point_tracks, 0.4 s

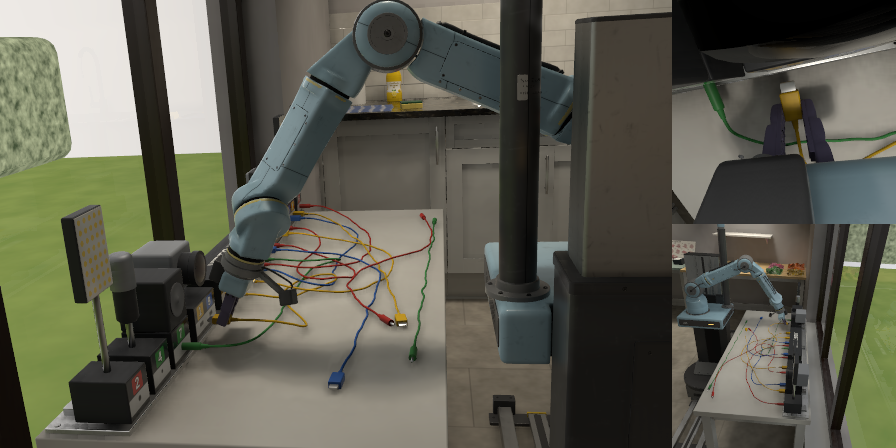R -184 153 1097, -35 89 30, 14 -26 95, 18. Base. Camera 469, -6 -96 -26
0: (245.8, 252.0, 1.061)
1: (219.9, 320.4, 1.079)
2: (226.8, 311.4, 1.115)
base: (0.000, 0.000, 0.000)

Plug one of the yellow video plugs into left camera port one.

0: (245.1, 256.4, 1.064)
1: (221.1, 322.3, 1.091)
2: (224.8, 317.4, 1.110)
